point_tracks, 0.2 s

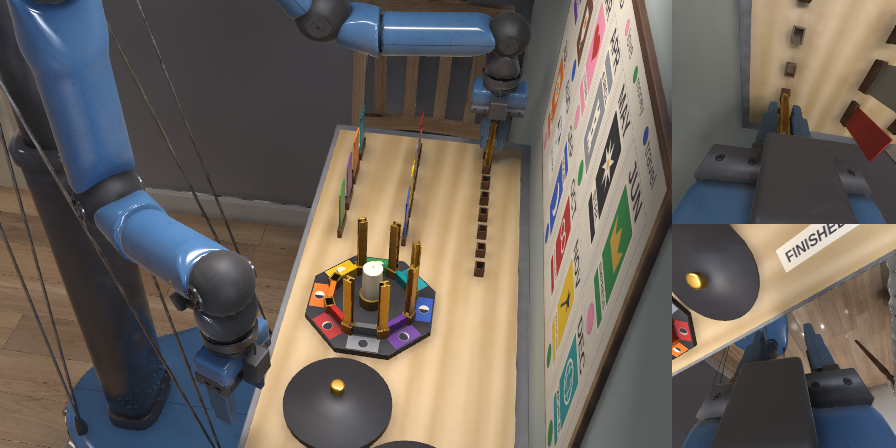R -127 228 1027, 1 72 69, -50 60 -62, 54. L 296 -159 1468, 1 72 69, -98 -12 14, 20. Base. Camera 989, 0 -72 -69
0: (230.2, 338.6, 0.945)
1: (254.9, 374.6, 1.051)
2: (222.6, 415.8, 1.004)
10: (499.3, 85.4, 1.385)
11: (480.3, 137.9, 1.470)
12: (501.6, 140.0, 1.465)
base: (0.000, 0.000, 0.000)

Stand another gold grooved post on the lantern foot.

10: (499.3, 85.3, 1.385)
11: (485.4, 138.3, 1.469)
12: (496.3, 139.4, 1.466)
